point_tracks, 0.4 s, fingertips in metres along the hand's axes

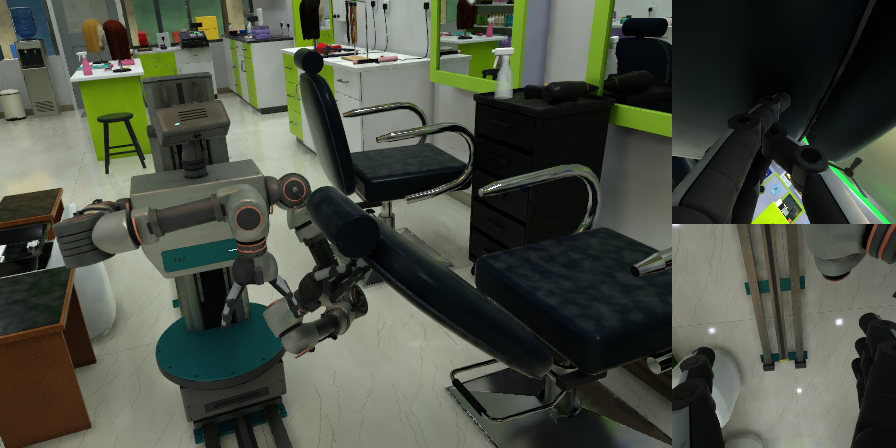R -160 190 1121, 6 92 40, 94 -18 27, 126, tips 0 -75 145, 23 74 147, 0 74 147, -23 74 147. L 33 93 1189, 71 -57 -42, -71 -57 -42, 0, tips 0 -24 136, 23 -4 154, 0 -33 156, -23 -9 156. Base. Camera 1261, -6 -92 -39
0: (253.1, 262.6, 1.074)
1: (225.4, 320.5, 1.101)
2: (293.1, 305.0, 1.141)
3 thumb: (0.000, -0.075, 0.145)
4 index: (0.023, 0.074, 0.147)
5 middle: (0.000, 0.074, 0.147)
6 ring: (-0.023, 0.074, 0.147)
10: (312.9, 291.8, 1.239)
11: (346.4, 261.9, 1.185)
12: (352.6, 266.6, 1.193)
13 thumb: (0.000, -0.024, 0.136)
14 index: (0.023, -0.004, 0.154)
15 middle: (0.000, -0.033, 0.156)
16 ring: (-0.023, -0.009, 0.156)
base: (0.000, 0.000, 0.000)

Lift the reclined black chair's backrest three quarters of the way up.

0: (253.2, 261.7, 1.075)
1: (225.5, 319.7, 1.102)
2: (293.1, 304.3, 1.143)
10: (330.9, 259.6, 1.224)
11: (368.9, 229.6, 1.177)
12: (374.5, 235.3, 1.185)
13 thumb: (0.000, -0.033, 0.129)
14 index: (0.023, -0.014, 0.156)
15 middle: (0.000, 0.000, 0.150)
